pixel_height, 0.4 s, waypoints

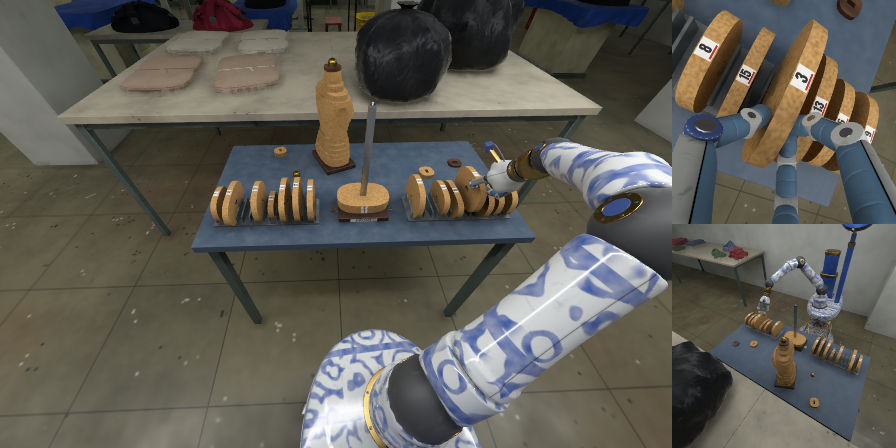R 447 507 601, -1 81 59, 100 -1 3, 11, tips 0 -21 147, 5 8 144, -7 8 143. Base. Head -7 49. Camera 644, 0 75 66, 100 0 0

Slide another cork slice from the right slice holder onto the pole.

R475159191522522502489t500521489i490482489m507486493 B500500500 E500500
